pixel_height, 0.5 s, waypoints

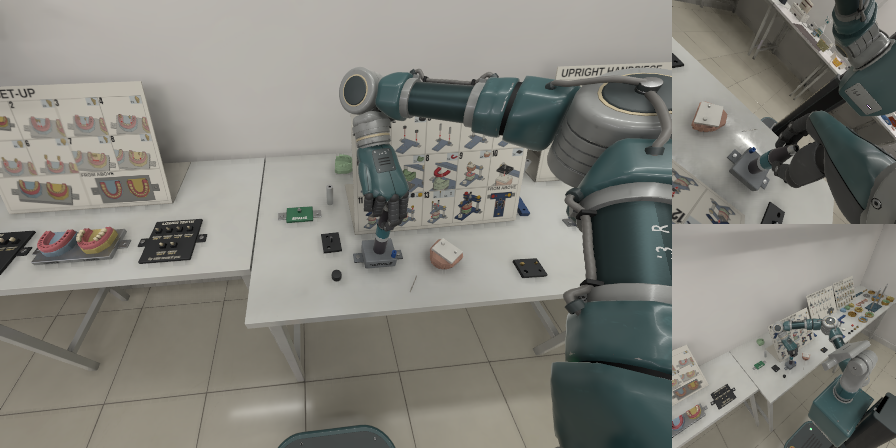R 96 382 352, 1 100 -6, 28 -6 -96, 17, tips 15 30 124, 24 62 125, 7 63 125, -10 43 56, -22 41 51. Base. Head -6 49. Camera 520, 0 75 66, 100 0 0

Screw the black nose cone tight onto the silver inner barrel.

R385216137501581500485t501516495i498491497m500493498r499500500l500500500 B500500500
